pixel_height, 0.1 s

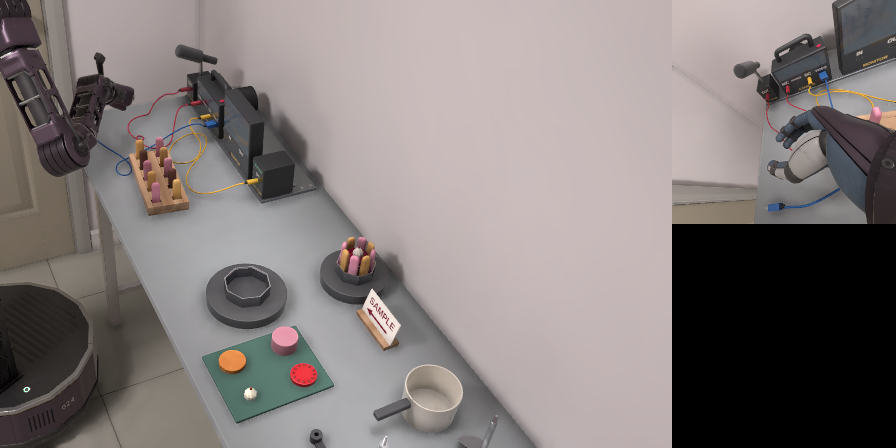R -462 1137 1816, -44 44 78, 88 39 28, 26, tips 13 20 104, 20 59 105, 5 59 105, -9 34 56, -19 34 49. Base. Camera 1295, 7 64 76, 99 -11 0

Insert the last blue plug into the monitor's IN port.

R108096133497488484499t500500500i500500500m500500500r500500499l500500500
